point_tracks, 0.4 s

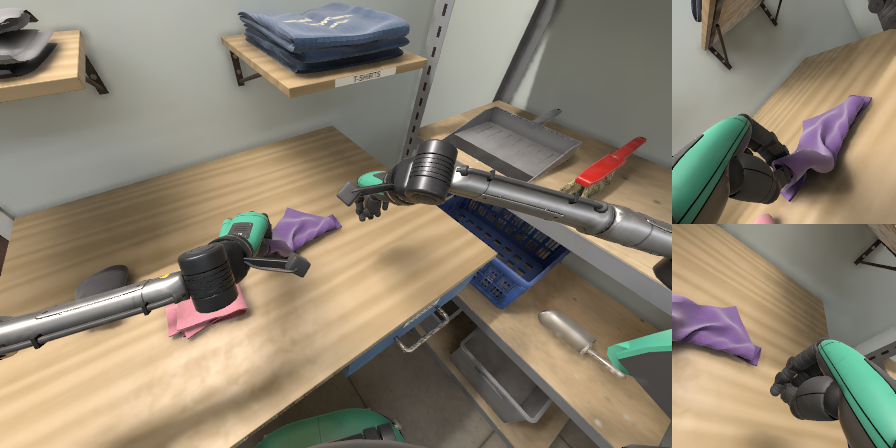R 63 -14 528, -4 63 77, -32 -74 59, 0, tips 14 58 118, 23 50 123, 3 52 125, -12 51 122, -28 53 109. L -143 46 522, -3 41 91, 4 91 -40, 0, tips 14 -47 121, 19 -61 126, 4 -55 125, -13 -51 122, -28 -53 110. Base. Head -12 42. Camera 1319, 2 -67 -74
0: (374.9, 170.2, 0.435)
1: (367.6, 219.8, 0.522)
2: (363.8, 212.8, 0.534)
3: (0.014, 0.058, 0.118)
4: (0.023, 0.050, 0.123)
5: (0.003, 0.052, 0.125)
6: (-0.012, 0.051, 0.122)
7: (-0.028, 0.053, 0.109)
10: (248.3, 221.2, 0.412)
11: (264.4, 250.1, 0.518)
12: (265.1, 240.8, 0.526)
13: (0.014, -0.047, 0.121)
14: (0.019, -0.061, 0.126)
15: (0.004, -0.055, 0.125)
16: (-0.013, -0.051, 0.122)
17: (-0.028, -0.053, 0.110)
base: (0.000, 0.000, 0.000)
head: (-0.211, 0.734)

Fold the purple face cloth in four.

0: (378.4, 187.9, 0.437)
1: (370.9, 235.6, 0.522)
2: (367.0, 228.4, 0.534)
3: (0.011, 0.042, 0.122)
4: (0.025, 0.053, 0.126)
5: (0.004, 0.054, 0.126)
10: (252.3, 240.3, 0.412)
11: (267.5, 265.4, 0.517)
12: (268.2, 255.9, 0.525)
13: (0.019, -0.070, 0.109)
14: (0.020, -0.038, 0.117)
15: (0.004, -0.047, 0.121)
head: (-0.212, 0.734)
